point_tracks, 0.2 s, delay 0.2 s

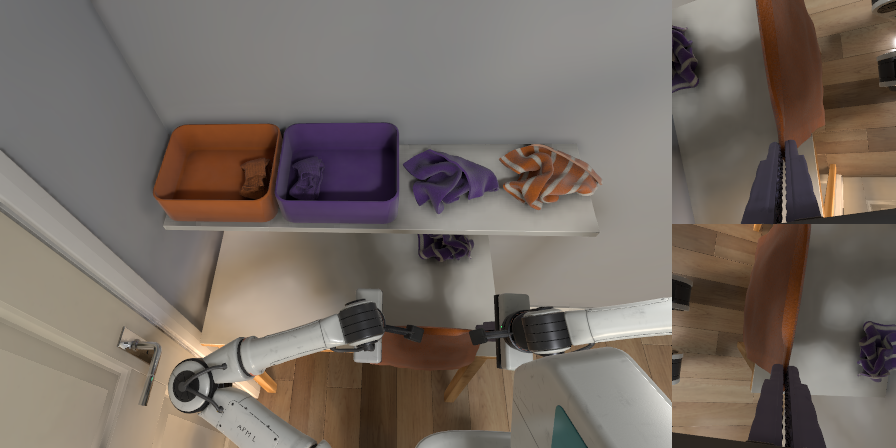R 305 223 941, -6 24 97, 4 -97 24, 4. L 84 220 965, 17 24 95, -4 97 -24, 5. Base. Camera 1923, -8 -51 -86
0: (506.8, 330.5, 0.825)
1: (482.4, 336.8, 0.938)
2: (482.0, 325.0, 0.944)
10: (368.9, 324.7, 0.851)
11: (374.4, 332.5, 0.962)
12: (374.6, 320.5, 0.968)
base: (0.000, 0.000, 0.000)

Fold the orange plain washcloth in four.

0: (501.3, 309.4, 0.865)
1: (478.4, 314.0, 0.981)
2: (478.2, 302.2, 0.985)
10: (370.0, 304.6, 0.891)
11: (375.4, 310.3, 1.005)
12: (375.6, 298.6, 1.010)
